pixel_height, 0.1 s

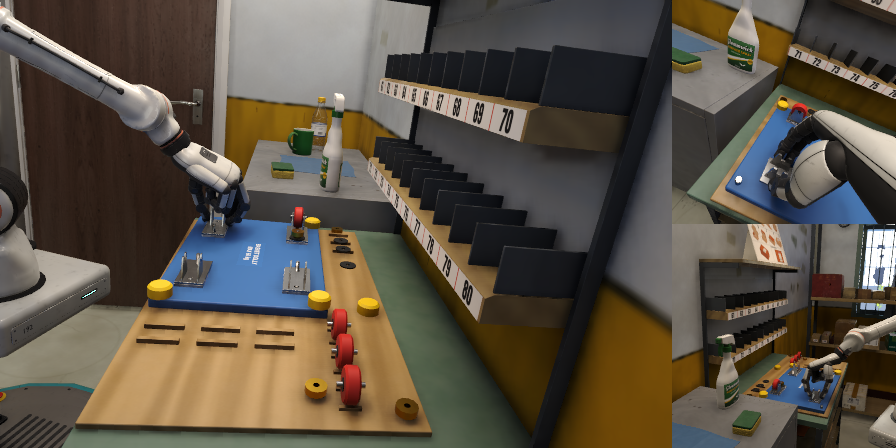R -237 364 1078, 0 96 28, 100 -2 8, 31, tips 22 39 177, 34 90 178, 9 93 179, -14 61 79, -31 59 72. Base. Camera 423, 4 31 95, 99 -12 0

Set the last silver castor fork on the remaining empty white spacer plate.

R218206078499501503506t500495500i500505500m500505500r500500502l501499503 B500500500
